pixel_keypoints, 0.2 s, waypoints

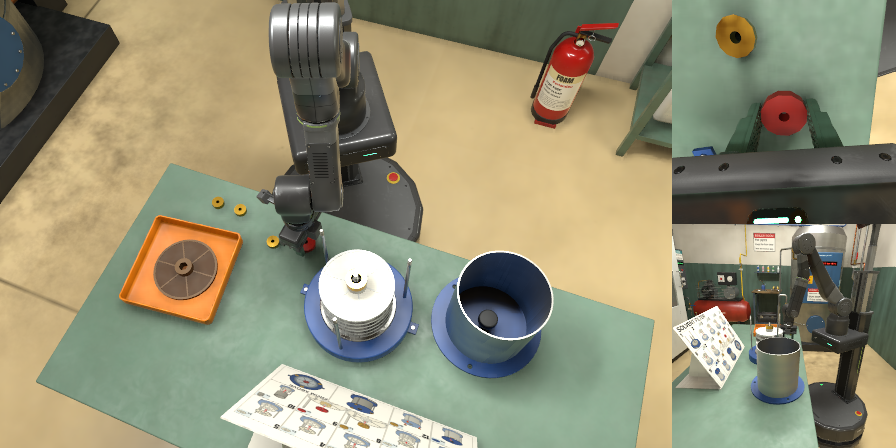R -71 42 1282, 6 45 89, 44 -82 38, 44. Base. Camera 1170, -6 -45 -89

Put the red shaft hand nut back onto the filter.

R463487493463536495473510491 B500501500
